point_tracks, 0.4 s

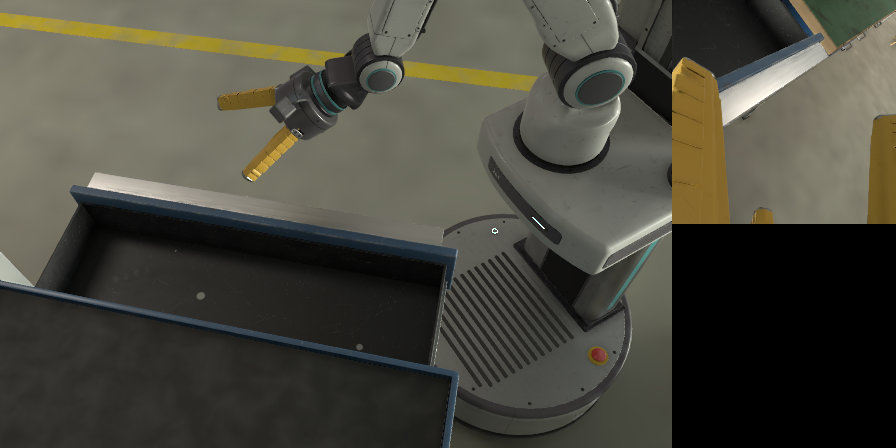R -139 -123 987, -80 39 44, -54 -79 -28, 101. Camera 1761, -6 -54 -84
0: (305.4, 105.2, 0.933)
1: (266.4, 174.7, 1.004)
2: (220.2, 109.4, 0.970)

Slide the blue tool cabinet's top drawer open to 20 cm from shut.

0: (304.8, 98.8, 0.931)
1: (265.5, 168.5, 1.001)
2: (219.6, 102.3, 0.968)
